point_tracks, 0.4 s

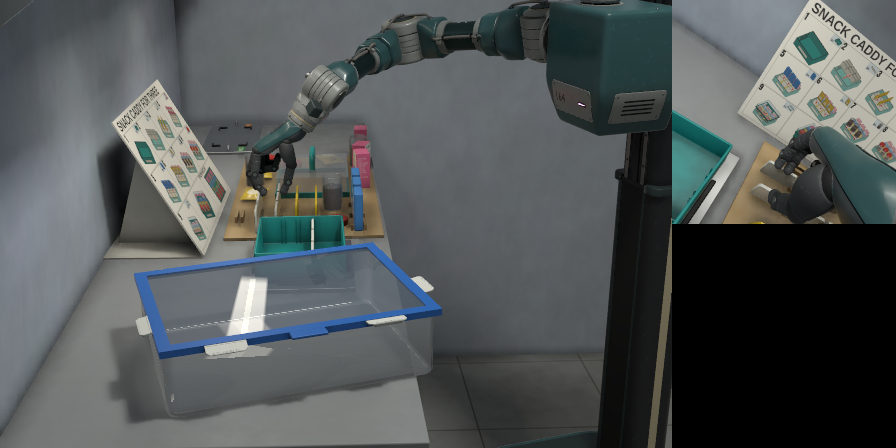R -124 -70 1853, 1 97 25, -100 1 0, 25, tips 15 27 124, 23 66 126, 6 67 125, -10 40 66, -22 39 60. Base. Camera 644, -2 -94 -33
0: (270.9, 127.4, 1.824)
1: (283.6, 187.5, 1.853)
2: (261.0, 187.6, 1.853)
3: (0.015, 0.027, 0.124)
4: (0.023, 0.066, 0.126)
5: (0.006, 0.067, 0.125)
6: (-0.010, 0.040, 0.066)
7: (-0.022, 0.039, 0.060)
base: (0.000, 0.000, 0.000)

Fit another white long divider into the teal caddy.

0: (255.6, 122.5, 1.883)
1: (268.9, 179.7, 1.922)
2: (247.0, 180.1, 1.921)
3: (0.015, 0.027, 0.125)
5: (0.007, 0.067, 0.125)
7: (-0.021, 0.039, 0.060)
